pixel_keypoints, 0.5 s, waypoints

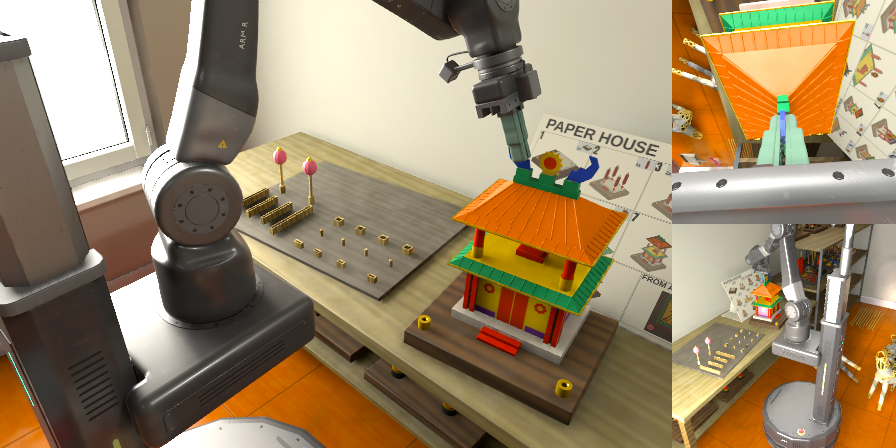R 279 -108 797, 32 91 27, 64 -41 65, 3. Base. Camera 651, -2 -86 -52

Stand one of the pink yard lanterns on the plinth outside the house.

R664279501677401495687389508 B500500500
